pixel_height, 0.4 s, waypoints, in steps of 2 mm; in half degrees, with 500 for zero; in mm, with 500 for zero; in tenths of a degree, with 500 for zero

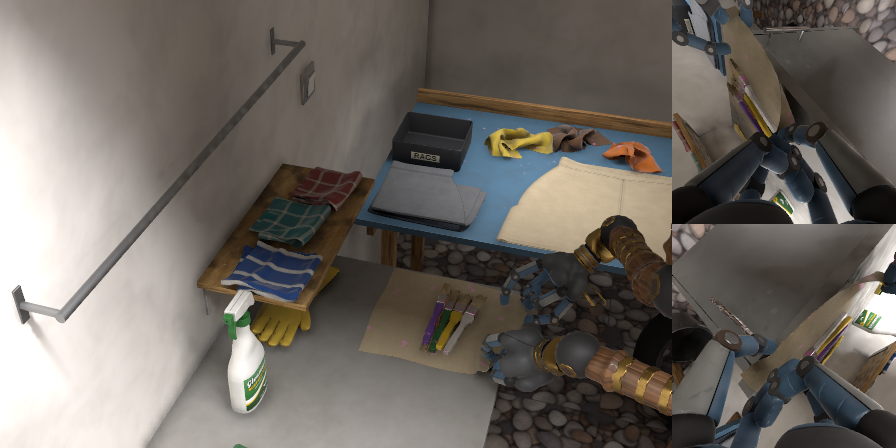R 399 1291 1425, -75 64 -18, -66 -72 23, 45, tips 0 -28 175, -26 0 109, -1 37 179, 16 0 140. L 314 1247 1230, -35 68 65, 74 63 -25, 0, tips 0 1 172, -27 0 110, 0 -13 180, 15 0 140. Base. Camera 2206, -1 59 81, 100 1 0

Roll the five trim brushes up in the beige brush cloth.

R518305463500500500501t500500500i500500504m500500500r507500489 L494357480t500500500i500500504m500510494r506500490
